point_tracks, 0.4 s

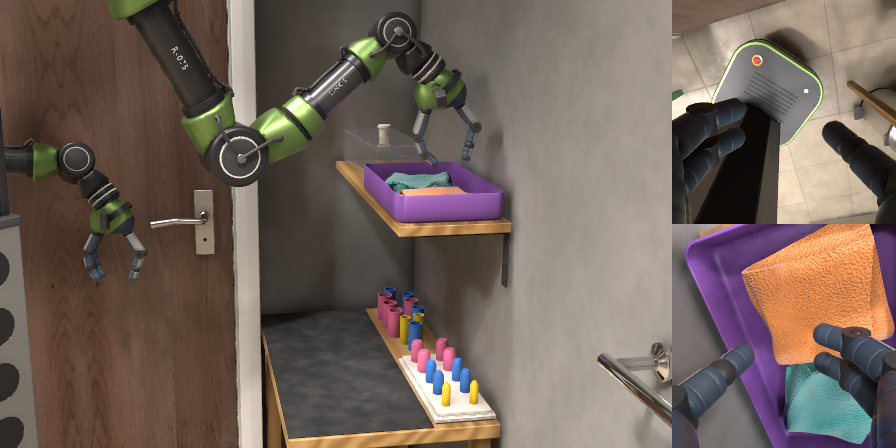R 202 -124 1563, 16 95 27, -99 15 5, 42, tips 0 -30 146, 12 29 146, -12 29 146. L -447 100 1765, 0 97 24, 98 5 -18, 56, tips 0 37 145, 12 -36 147, -12 -36 146. Base. Camera 1480, 0 -97 -24
0: (439.0, 87.7, 1.531)
1: (464.7, 151.3, 1.561)
2: (430.4, 156.7, 1.564)
3: (0.000, -0.030, 0.146)
4: (0.012, 0.029, 0.146)
5: (-0.012, 0.029, 0.146)
10: (111.3, 214.8, 1.735)
11: (132.4, 273.3, 1.758)
12: (97.4, 271.2, 1.772)
13: (0.000, 0.037, 0.145)
14: (0.012, -0.036, 0.147)
15: (-0.012, -0.036, 0.146)
base: (0.000, 0.000, 0.000)

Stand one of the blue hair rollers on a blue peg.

0: (425.9, 66.7, 1.524)
1: (454.2, 131.2, 1.548)
2: (416.4, 136.1, 1.563)
3: (0.000, -0.033, 0.146)
4: (0.012, 0.033, 0.146)
5: (-0.012, 0.033, 0.146)
10: (111.3, 214.8, 1.736)
11: (132.4, 273.3, 1.758)
12: (97.5, 271.2, 1.772)
